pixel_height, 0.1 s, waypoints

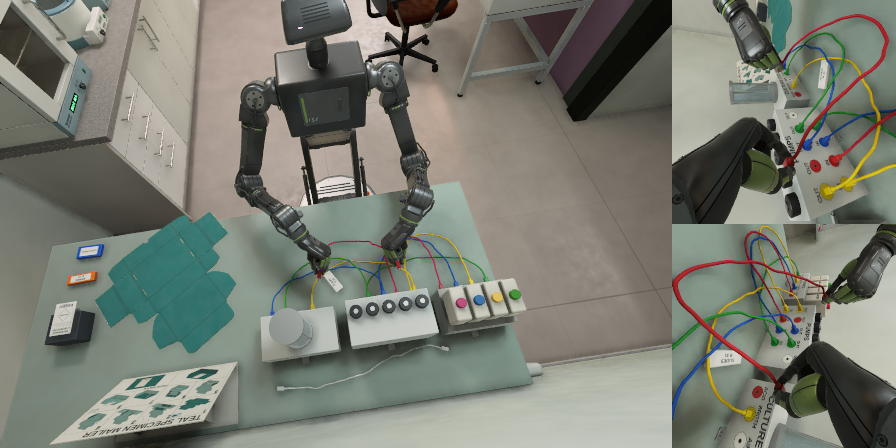R -131 1030 302, -7 73 -69, 100 1 -9, 0, tips 15 37 124, 16 58 126, 6 45 62, -10 43 56, -22 42 51. L 127 976 310, 22 72 -66, 95 -2 30, 0, tips 15 -37 124, 18 -58 126, 6 -45 63, -10 -43 56, -22 -42 51. Base. Camera 1175, -7 91 42, 100 7 0

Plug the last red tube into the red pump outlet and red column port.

R320276117500491500501t504525489i505474488m500499501r500500500l501500501 L396265172500506500501t502487496i500515494m500500500r500500500l501500500 B499500500
